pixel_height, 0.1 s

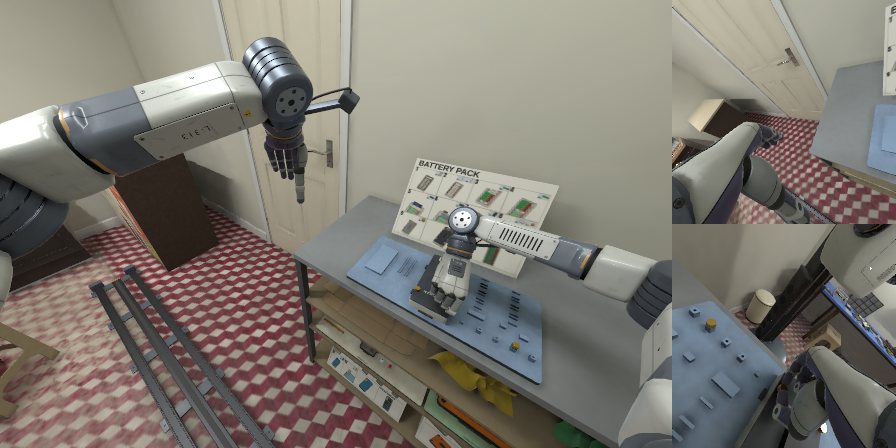R 293 516 353, 0 100 -1, -45 -1 -90, 1, tips 18 35 106, 18 59 108, 7 43 69, -10 40 61, -21 39 55. L -83 215 446, 0 100 0, 23 0 -97, 96, tips 15 12 123, 21 -106 124, 4 -106 125, -13 -107 122, -28 -104 102. Base. Camera 556, 0 58 81, 100 0 0

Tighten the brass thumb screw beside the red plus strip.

R446304039500548500499t503522486i505477484m500500497r500500498l500500499 L297184341 B500500500
